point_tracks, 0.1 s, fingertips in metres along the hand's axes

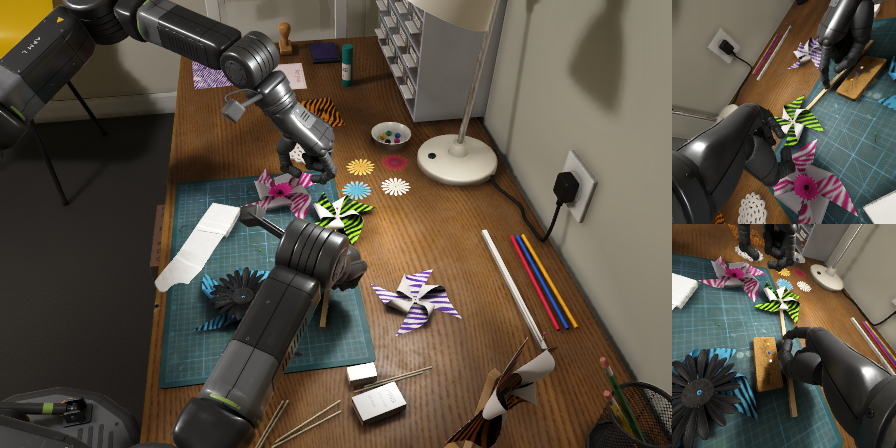R -29 98 907, -23 66 72, 52 -54 66, 0, tips 33 78 94, 29 109 121, 5 40 64, -10 37 59, -22 38 55. L -51 -75 1019, -6 72 69, -94 -27 21, 7, tips 18 -31 106, 18 -63 108, 7 -44 74, -10 -40 66, -22 -39 59. Camera 1454, 0 -74 -68
0: (333.3, 236.8, 0.820)
1: (312.3, 290.6, 0.900)
2: (319.4, 282.6, 0.913)
3 thumb: (0.033, 0.078, 0.094)
4 index: (0.029, 0.109, 0.121)
5 middle: (0.005, 0.040, 0.064)
6 ring: (-0.010, 0.037, 0.059)
7 little: (-0.022, 0.038, 0.055)
10: (307.1, 121.1, 0.936)
11: (298.2, 177.3, 1.022)
12: (312.6, 181.3, 1.016)
13 thumb: (0.018, -0.031, 0.106)
14 index: (0.018, -0.063, 0.108)
15 middle: (0.007, -0.044, 0.074)
16 ring: (-0.010, -0.040, 0.066)
17 little: (-0.022, -0.039, 0.059)

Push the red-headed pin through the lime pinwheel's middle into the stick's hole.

0: (333.4, 237.3, 0.822)
1: (312.2, 291.5, 0.901)
2: (319.2, 283.5, 0.914)
4 index: (0.028, 0.108, 0.122)
5 middle: (0.006, 0.041, 0.064)
6 ring: (-0.010, 0.038, 0.059)
7 little: (-0.022, 0.038, 0.054)
10: (306.9, 122.8, 0.940)
11: (297.6, 178.7, 1.026)
12: (312.1, 182.7, 1.021)
13 thumb: (0.018, -0.031, 0.107)
14 index: (0.017, -0.063, 0.108)
